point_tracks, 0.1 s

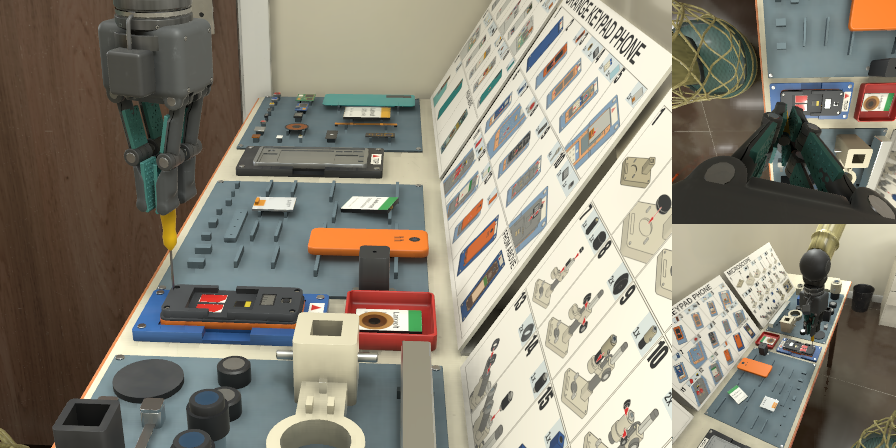R -152 -34 781, -1 92 39, 93 15 -34, 6. Base. Camera 404, 0 -92 -39
0: (155.7, 51.6, 0.733)
1: (152.7, 183.2, 0.785)
2: (178.0, 187.4, 0.776)
base: (0.000, 0.000, 0.000)

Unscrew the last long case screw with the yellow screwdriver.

0: (156.5, 51.3, 0.735)
1: (160.1, 181.5, 0.790)
2: (172.7, 187.4, 0.777)
